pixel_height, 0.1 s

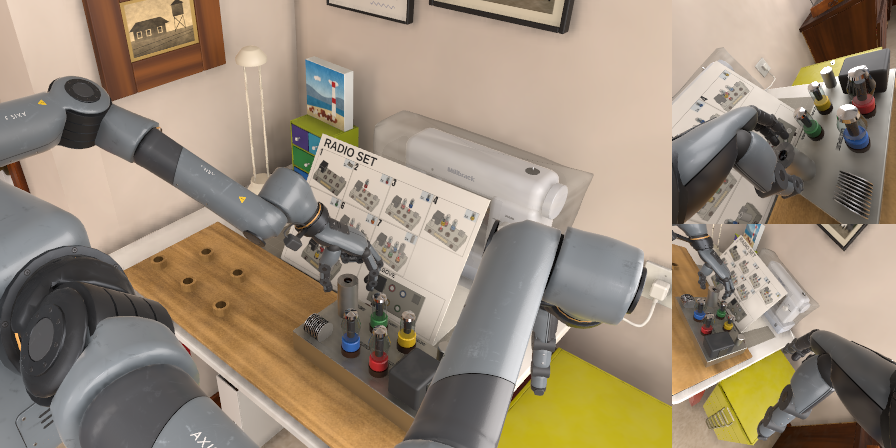R 241 543 532, 0 100 0, 29 0 96, 96, tips 17 -13 122, 29 106 123, 6 107 125, -18 107 121. L 17 737 885, 1 100 -2, -99 1 -13, 60, tips 17 -8 124, 27 -85 125, 6 -85 124, -13 -40 67. Camera 874, -1 56 83, 100 1 0

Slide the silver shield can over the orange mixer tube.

R540345330 L347272161500500500499t500500500i500500500m500500500r500500499
